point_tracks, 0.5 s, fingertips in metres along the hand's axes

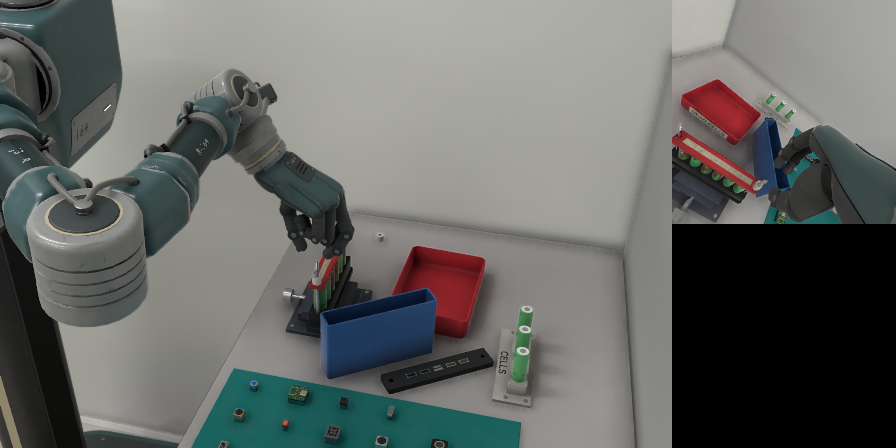R -27 26 1064, 2 84 54, 97 12 -22, 23, tips 15 28 124, 24 66 126, 6 66 125, -10 40 66, -22 39 60. Base. Camera 1568, 0 -84 -54
0: (312.0, 162.9, 0.999)
1: (299.2, 240.9, 1.068)
2: (330.6, 244.9, 1.059)
3 thumb: (0.015, 0.028, 0.124)
4 index: (0.024, 0.066, 0.126)
5 middle: (0.006, 0.066, 0.125)
6 ring: (-0.010, 0.040, 0.066)
7 little: (-0.022, 0.039, 0.060)
base: (0.000, 0.000, 0.000)

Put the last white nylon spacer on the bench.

0: (312.2, 199.2, 1.028)
1: (299.8, 273.0, 1.097)
2: (330.4, 277.2, 1.088)
3 thumb: (0.015, 0.027, 0.124)
5 middle: (0.006, 0.065, 0.125)
6 ring: (-0.010, 0.041, 0.065)
7 little: (-0.021, 0.039, 0.060)
